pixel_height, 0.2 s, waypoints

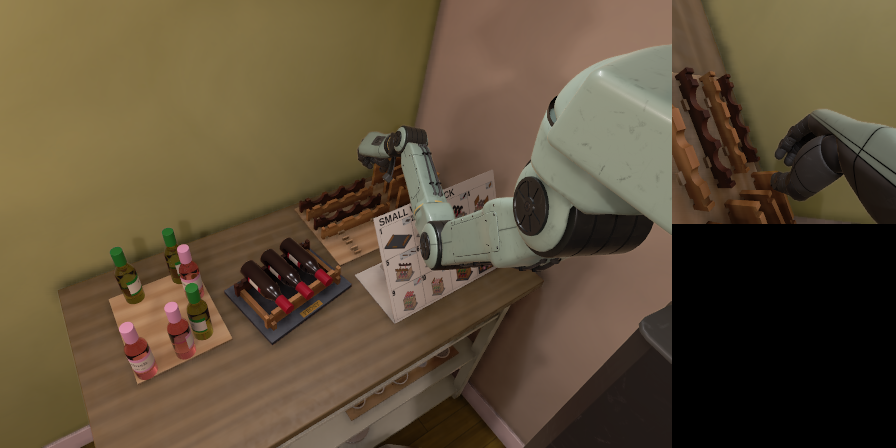R 175 830 1121, 25 87 43, -79 -7 60, 21, tips 19 36 149, 31 76 150, 8 76 150, -13 48 80. Base. Camera 1012, 4 70 72, 100 -6 0

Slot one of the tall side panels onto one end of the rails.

R389158189496512504501t500499500i500500500m500500500r500500500 B500500500
